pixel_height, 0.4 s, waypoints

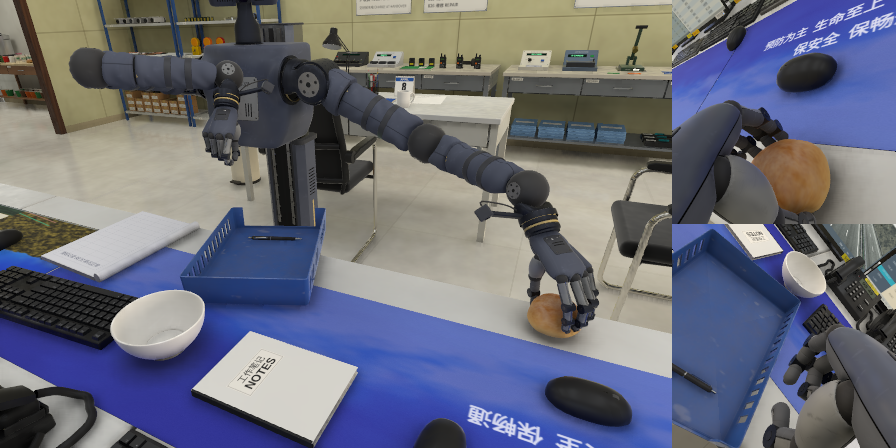R -265 318 1006, 0 100 0, -8 0 -100, 9, tips 17 30 106, 18 64 107, 6 43 74, -10 40 66, -21 39 59. L 360 474 600, 3 99 -15, -23 15 96, 71, tips 15 -4 124, 21 -90 125, 4 -91 125, -12 -86 122, -27 -87 109. Camera 510, -1 44 90, 100 3 0

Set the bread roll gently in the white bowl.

R231163193500500500499t500500500i500500500m500500500r500500500l500500499 L551275112500500500497t500498500i500501500m500501500r500502500l500501500
